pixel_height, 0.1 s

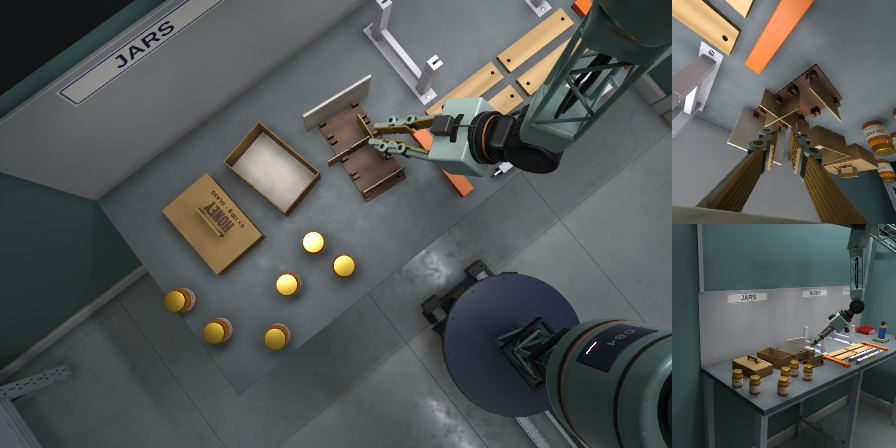R 104 981 286, -64 73 22, -31 1 -95, 22. Camera 1104, 0 99 10, 100 0 0

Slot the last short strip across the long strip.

R388141123498479501500
